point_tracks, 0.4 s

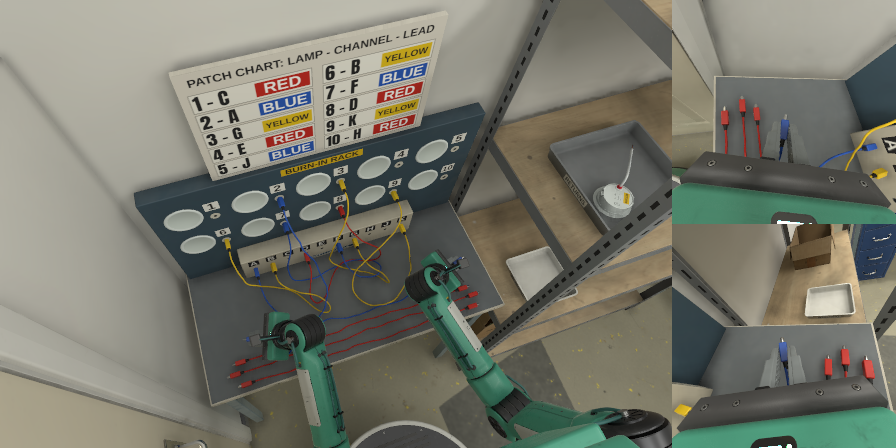R 341 110 1280, 60 -20 78, 58 78 -25, 11. L -211 296 1158, -68 24 69, -1 -95 32, 11. Base. Camera 2031, 1 -48 -88
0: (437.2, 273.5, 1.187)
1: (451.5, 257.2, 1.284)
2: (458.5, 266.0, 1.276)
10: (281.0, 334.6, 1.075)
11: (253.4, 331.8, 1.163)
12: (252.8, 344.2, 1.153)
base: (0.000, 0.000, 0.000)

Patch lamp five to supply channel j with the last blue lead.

0: (428.4, 265.2, 1.152)
1: (449.2, 241.9, 1.229)
2: (454.7, 247.0, 1.224)
10: (306.8, 331.5, 1.073)
11: (280.7, 324.4, 1.168)
12: (279.0, 332.2, 1.162)
